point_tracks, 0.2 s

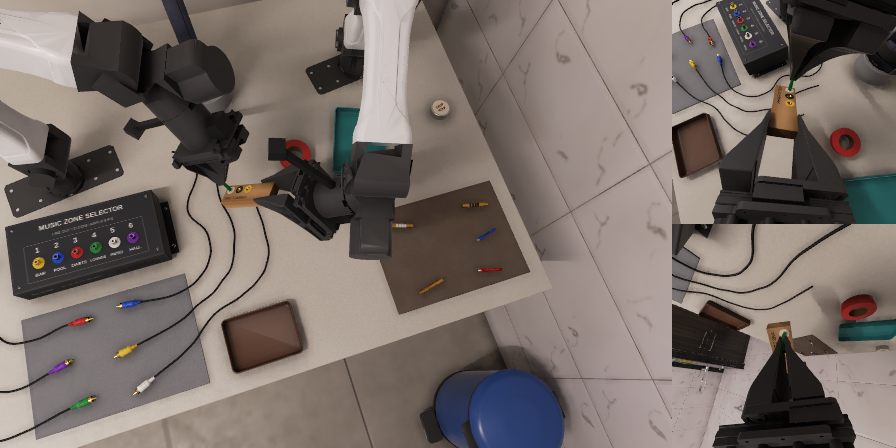R -186 -72 736, 43 56 71, 22 -83 52, 4. L -110 -51 716, -78 11 62, 26 -84 48, 33. Camera 811, 7 -31 -95
0: (165.2, 124.2, 0.651)
1: (214.8, 183.7, 0.730)
2: (220.1, 172.1, 0.742)
10: (323.1, 176.7, 0.642)
11: (269.2, 176.4, 0.728)
12: (257.8, 204.3, 0.703)

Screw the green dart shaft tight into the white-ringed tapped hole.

0: (165.4, 124.3, 0.650)
1: (213.7, 182.4, 0.733)
2: (221.7, 172.9, 0.739)
10: (323.1, 176.7, 0.641)
11: (268.6, 177.5, 0.727)
12: (258.2, 203.0, 0.704)
